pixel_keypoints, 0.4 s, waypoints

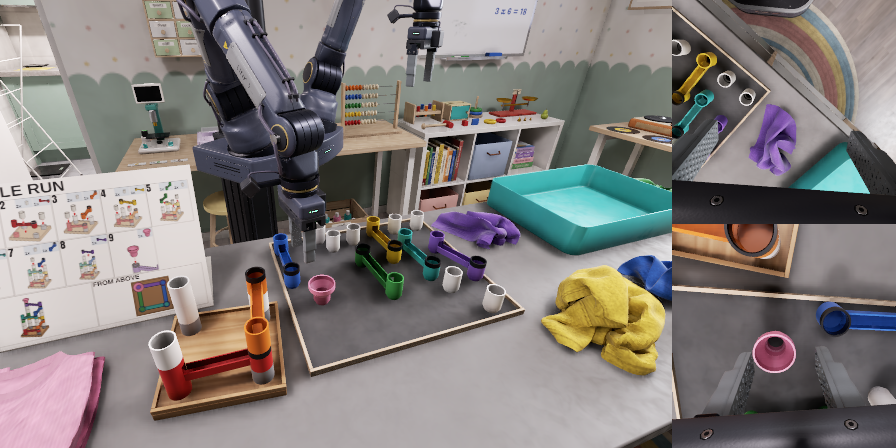R -65 47 668, -1 87 50, -48 -44 76, 51. L 222 -386 913, -1 87 50, 56 -41 72, 110. Base. Camera 1298, 1 -87 -50

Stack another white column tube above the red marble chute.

R491429722492510709491488702 L588206501591279500572287500 B500500500
